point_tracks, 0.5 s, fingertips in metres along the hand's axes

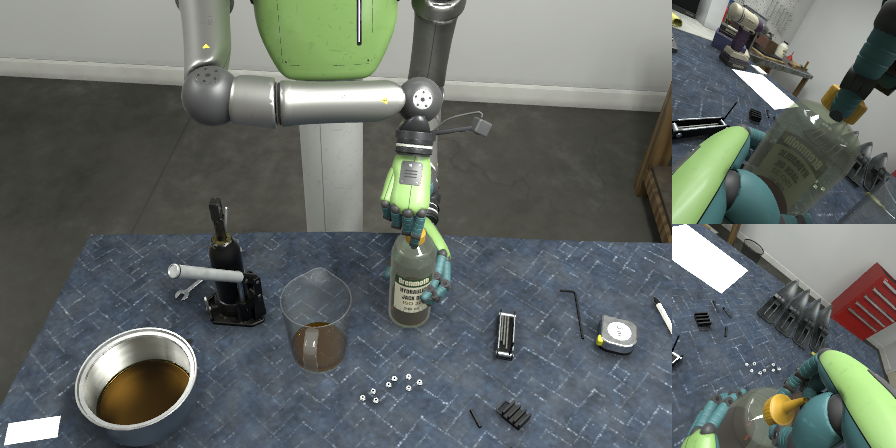R 133 17 1133, 4 72 69, -21 68 -70, 15, tips 11 26 124, 16 66 125, 6 45 62, -10 43 56, -22 41 51. L 127 106 1206, -59 76 -27, -76 -41 51, 66, tips 19 -9 124, 21 -93 127, 4 -88 125, -12 -91 121, -28 -89 109. Camera 1006, -2 -73 -69
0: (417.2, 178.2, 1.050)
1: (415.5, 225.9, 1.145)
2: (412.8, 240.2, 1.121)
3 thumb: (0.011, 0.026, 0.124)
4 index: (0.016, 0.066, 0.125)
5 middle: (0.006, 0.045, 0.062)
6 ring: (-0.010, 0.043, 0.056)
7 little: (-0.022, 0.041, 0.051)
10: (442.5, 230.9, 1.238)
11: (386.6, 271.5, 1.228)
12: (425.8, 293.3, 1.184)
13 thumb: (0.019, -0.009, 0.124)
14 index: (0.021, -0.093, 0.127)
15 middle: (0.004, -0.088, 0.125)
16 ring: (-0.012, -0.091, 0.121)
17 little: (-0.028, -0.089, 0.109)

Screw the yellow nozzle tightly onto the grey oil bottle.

0: (417.5, 178.4, 1.050)
1: (416.4, 229.2, 1.139)
2: (410.9, 236.5, 1.127)
3 thumb: (0.024, 0.064, 0.107)
4 index: (0.022, 0.030, 0.108)
5 middle: (0.006, 0.045, 0.063)
6 ring: (-0.010, 0.043, 0.055)
7 little: (-0.021, 0.041, 0.051)
10: (441.9, 231.1, 1.239)
11: (389.7, 274.0, 1.224)
12: (421.8, 291.7, 1.189)
13 thumb: (0.016, -0.048, 0.116)
14 index: (0.020, -0.078, 0.128)
15 middle: (0.004, -0.073, 0.122)
16 ring: (-0.012, -0.085, 0.122)
17 little: (-0.028, -0.086, 0.110)
